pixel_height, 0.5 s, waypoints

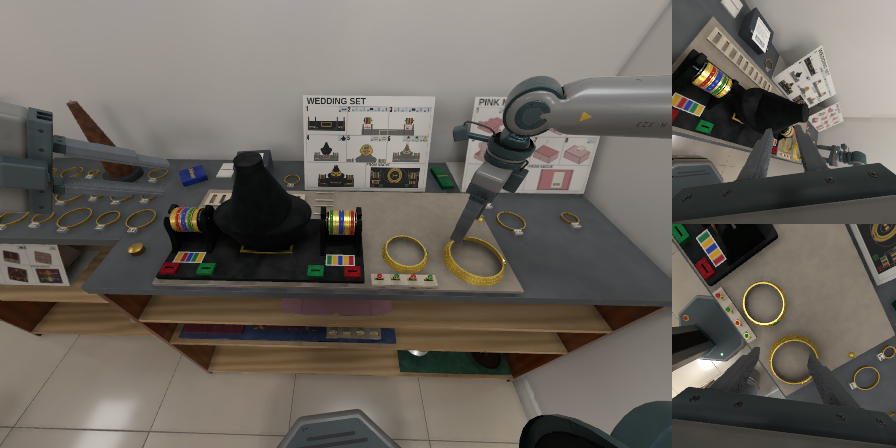R 297 406 392, -1 100 0, 67 0 74, 88. L -304 250 352, 66 54 52, 42 -84 34, 40. Base. Head -6 46. Camera 549, 0 72 70, 100 0 0

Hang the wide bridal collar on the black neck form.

R481248063500519500500 L157176300 B500500500
